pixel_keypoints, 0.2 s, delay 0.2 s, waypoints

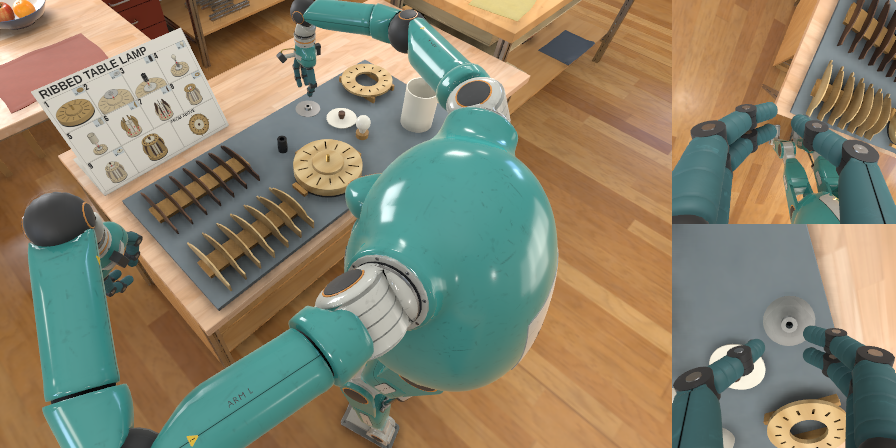R -91 -420 1343, -3 59 81, -43 -74 52, 35, tips 0 -27 145, 12 26 146, -12 26 146. L -357 76 746, -11 34 94, 41 -84 35, 12, tips 0 15 146, 12 -14 147, -12 -14 147. Base. Camera 953, 2 -59 -81

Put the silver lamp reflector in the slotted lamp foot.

R469246510474308508466290511t500500500i500501501m500501501 L262535500295554499286576502t500500500i500500500m500500500 B500500500
